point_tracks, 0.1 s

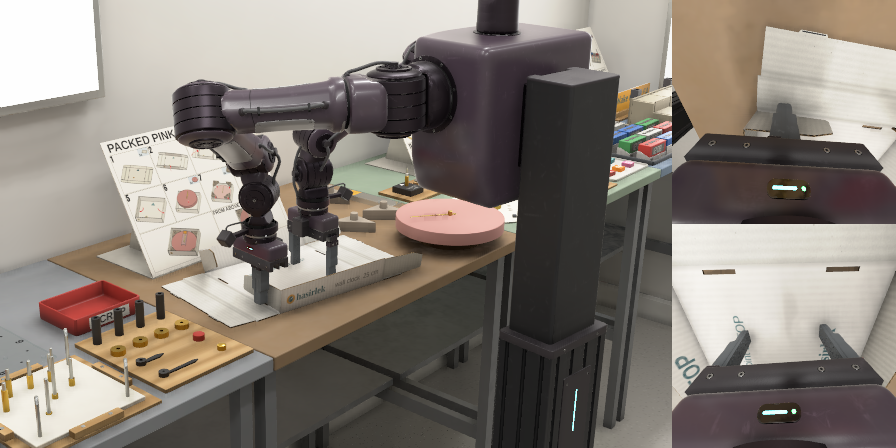R -49 88 2107, -1 94 33, 69 25 -68, 100. L -145 141 1920, -1 94 34, -69 -25 68, 0. Base. Camera 802, 1 -94 -33
0: (311.9, 210.8, 2.067)
1: (292.9, 256.7, 2.148)
2: (331.4, 272.3, 2.067)
10: (258.9, 237.7, 1.879)
11: (256.5, 294.4, 1.926)
12: (263.1, 297.5, 1.913)
base: (0.000, 0.000, 0.000)

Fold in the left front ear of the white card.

0: (311.3, 211.3, 2.068)
1: (292.3, 257.1, 2.149)
2: (330.9, 272.8, 2.067)
10: (257.2, 236.8, 1.877)
11: (254.1, 293.0, 1.927)
12: (262.4, 296.9, 1.910)
